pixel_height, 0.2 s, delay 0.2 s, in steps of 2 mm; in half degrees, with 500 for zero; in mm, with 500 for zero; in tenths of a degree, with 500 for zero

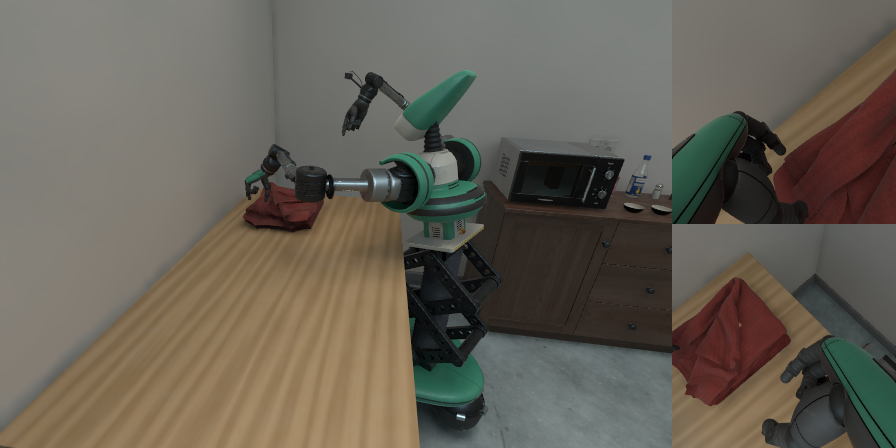R 57 268 1507, -26 73 -63, -33 54 77, 27, tips 15 18 124, 15 76 125, 6 43 74, -10 40 66, -21 39 59. L -295 531 1372, 1 100 1, 98 -1 -21, 36, tips 15 -12 124, 15 -82 125, 7 -43 74, -10 -40 66, -21 -39 59. Base. Camera 1434, 2 42 91, 100 -4 0

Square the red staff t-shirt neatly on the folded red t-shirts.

R346129583t500500500i500500500m500500500r500500500l500500500 L257199447500502502501t500500500i500501500m500500500r500500500l500500500 B500500500
